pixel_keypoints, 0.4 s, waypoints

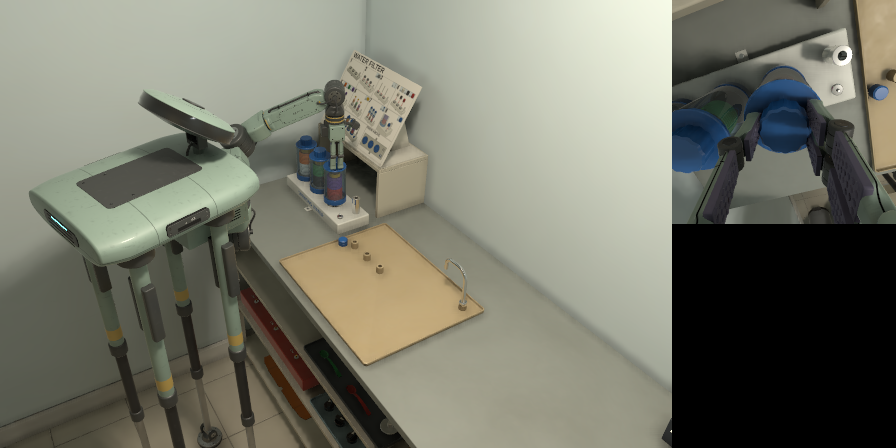R -4 -220 2115, 0 82 57, 22 55 -80, 42. Base. Camera 1243, 0 -82 -57

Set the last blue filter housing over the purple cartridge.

R497355500492396501503410499 B500500500
